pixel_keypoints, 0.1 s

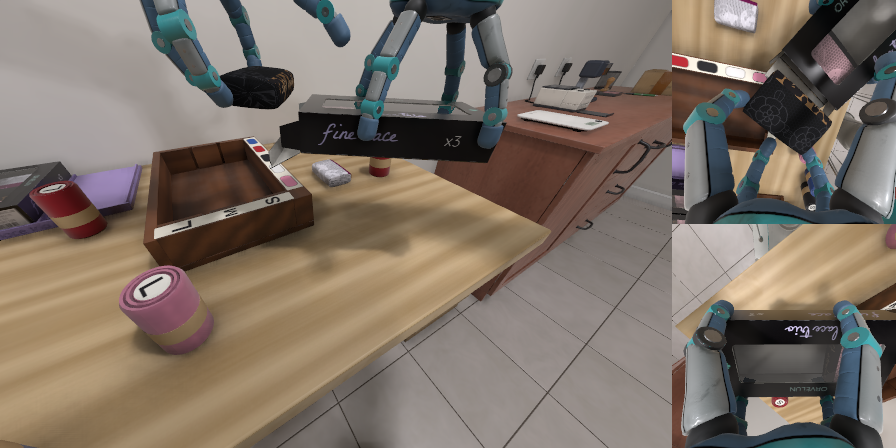R 80 -109 230, -5 79 61, -68 -47 56, 126, tips 0 -72 122, 72 0 123, 0 73 122, -73 0 122. L -91 -132 204, 17 73 66, 98 -10 -14, 106, tips 0 98 105, 55 0 122, 0 -22 123, -36 0 124. Base. Camera 216, 0 -79 -62

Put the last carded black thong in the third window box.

R622103500646365513527322491t498515504i481501505m495474506r518501505 L312069538472268516344307526t500500500i487500500m500500500r512500497
